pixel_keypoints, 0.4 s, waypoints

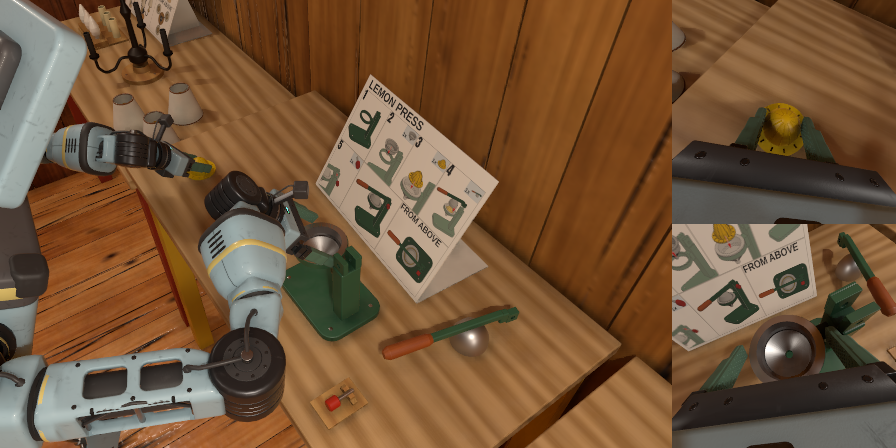R -30 27 1049, 67 33 67, 32 68 -66, 110. L -347 -154 1406, 50 4 87, 76 47 -46, 49. Base. Camera 927, 0 -69 -72

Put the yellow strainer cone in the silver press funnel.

R433458458472460461494529462 L325378463371400464357384463 B500500500
